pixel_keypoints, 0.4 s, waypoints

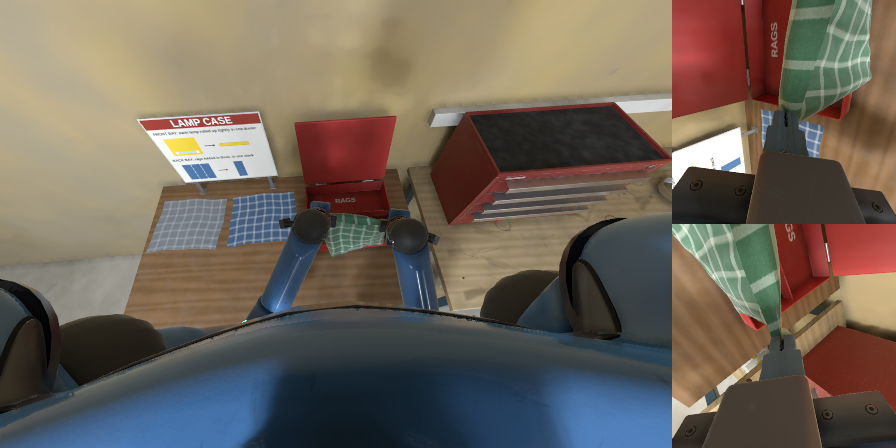R 169 -4 692, 8 -13 99, 10 -99 -14, 2. L -37 -25 704, 8 -13 99, -10 99 14, 2. Base. Head -6 63. Camera 919, 0 -46 -89

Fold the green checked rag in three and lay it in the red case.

R561482488551475487551468487 L480482469483475472484468472 B500501500
